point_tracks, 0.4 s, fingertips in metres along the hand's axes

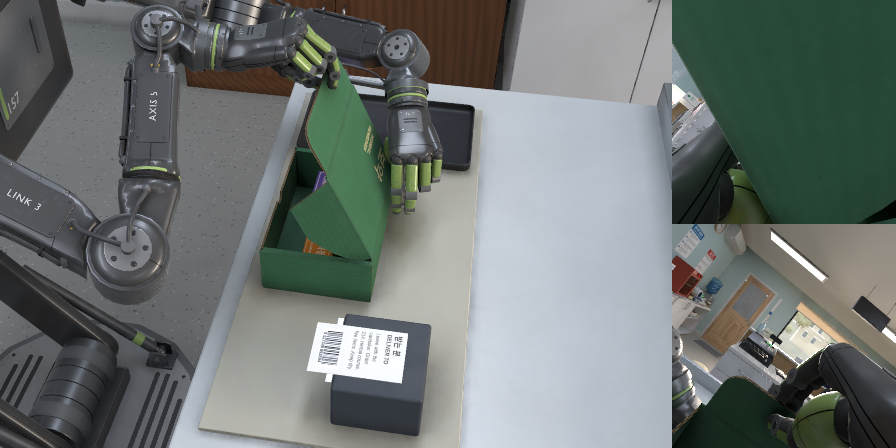R -13 -191 1145, 70 54 47, 72 -49 -50, 0, tips 15 39 124, 24 54 126, 6 53 125, -10 40 65, -21 39 59. L 97 -33 1289, 2 91 41, -6 -41 91, 14, tips 15 -31 125, 24 -60 125, 6 -61 125, -10 -40 66, -22 -39 59. Base. Camera 925, 1 -72 -69
0: (258.3, 19.6, 1.089)
1: (319.8, 83.1, 1.150)
2: (330.5, 74.4, 1.140)
3 thumb: (0.015, 0.039, 0.124)
4 index: (0.024, 0.054, 0.126)
5 middle: (0.006, 0.053, 0.125)
6 ring: (-0.010, 0.040, 0.065)
7 little: (-0.021, 0.039, 0.059)
10: (401.5, 123.7, 1.239)
11: (398.8, 196.5, 1.304)
12: (401.8, 205.3, 1.273)
13 thumb: (0.015, -0.031, 0.125)
14 index: (0.024, -0.060, 0.125)
15 middle: (0.006, -0.061, 0.125)
16 ring: (-0.010, -0.040, 0.066)
17 little: (-0.022, -0.039, 0.059)
base: (0.000, 0.000, 0.000)

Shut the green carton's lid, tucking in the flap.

0: (248.9, 27.4, 1.098)
1: (316.3, 85.5, 1.154)
2: (326.0, 76.1, 1.143)
3 thumb: (0.017, 0.060, 0.115)
4 index: (0.021, 0.041, 0.120)
5 middle: (0.005, 0.043, 0.120)
6 ring: (-0.010, 0.040, 0.060)
7 little: (-0.021, 0.040, 0.056)
10: (401.4, 123.7, 1.240)
11: (398.8, 196.7, 1.304)
12: (401.7, 205.3, 1.273)
13 thumb: (0.015, -0.032, 0.125)
14 index: (0.023, -0.061, 0.125)
16 ring: (-0.010, -0.041, 0.066)
17 little: (-0.021, -0.039, 0.059)
